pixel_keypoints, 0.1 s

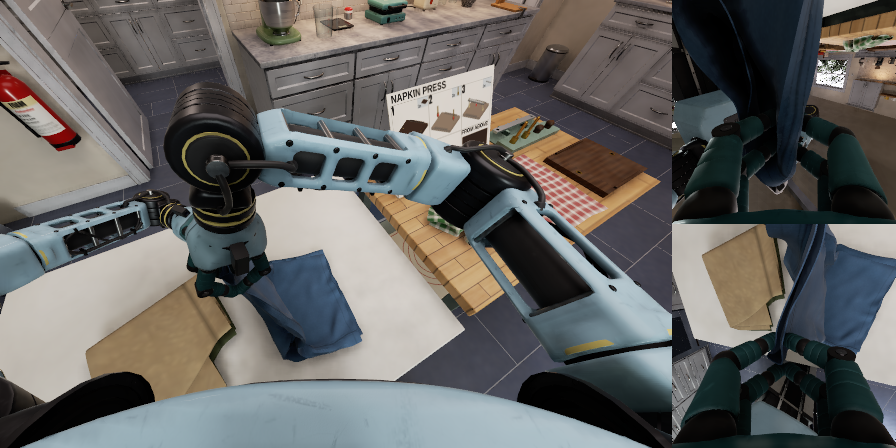R -153 82 334, -26 69 68, 81 -23 54, 0, tips 19 -10 130, 19 6 127, -19 5 128, -19 -5 128. L -220 29 472, 92 30 -24, 38 -76 52, 0, tips 18 8 128, 19 -8 129, -19 -10 130, -19 6 128. Base. Head 0 54. Camera 621, 0 -58 -81

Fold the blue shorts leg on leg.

R390497495388584495403577496t500522488i500473482m500473481r500527482 L351493500397514497393522504t500482490i500529480m500532478r500471480 B500500500 E499500
